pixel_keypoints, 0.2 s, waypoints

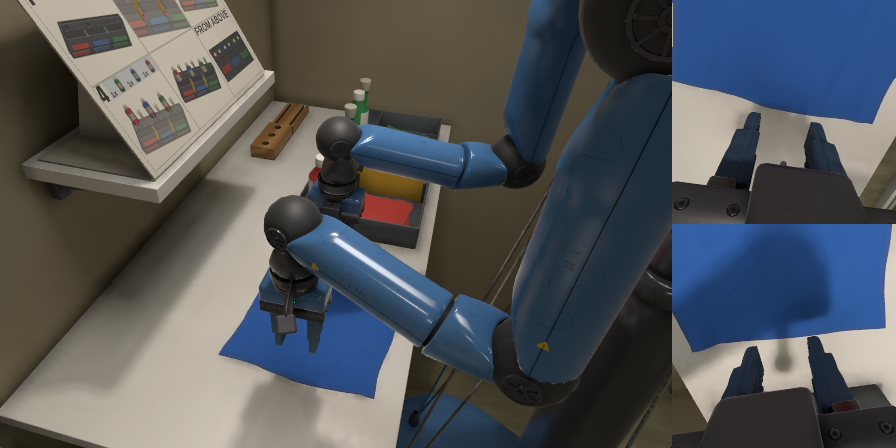R -1 37 947, -3 79 61, -97 -17 18, 43. L -60 177 766, -2 79 61, 97 17 -18, 43. Base. Camera 704, 3 -79 -62

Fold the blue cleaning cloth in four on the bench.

R501462513514542512484532512 L458598516479684514441671515 B500500500
